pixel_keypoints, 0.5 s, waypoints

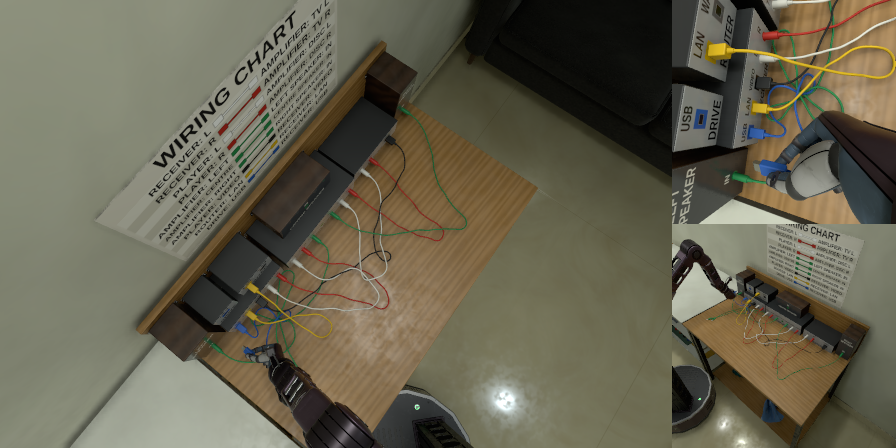R -216 332 1069, -90 12 42, 37 -29 88, 0, tips 13 31 105, 13 48 106, 5 38 53, -8 36 47, -19 35 43. Base. Camera 1240, 0 -24 -97

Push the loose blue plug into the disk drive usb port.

R457665528411673503415669504t501510496i502489496m500500500r500500501l500500500 B500500500
